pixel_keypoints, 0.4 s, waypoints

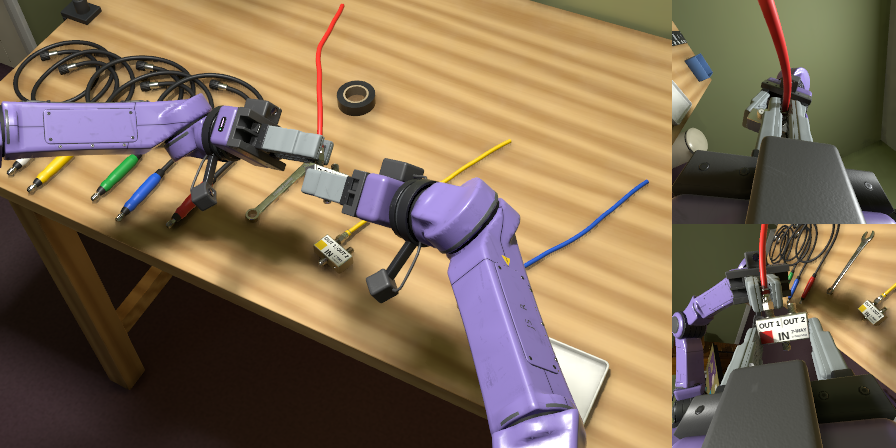R -2 -40 1060, -65 -20 73, 71 20 68, 54. L -23 -87 1076, 81 18 -57, -52 -25 -82, 11. Camera 1865, -8 -61 -79

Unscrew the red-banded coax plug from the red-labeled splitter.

R570476499477436504516456497 L384337447478379497479391497
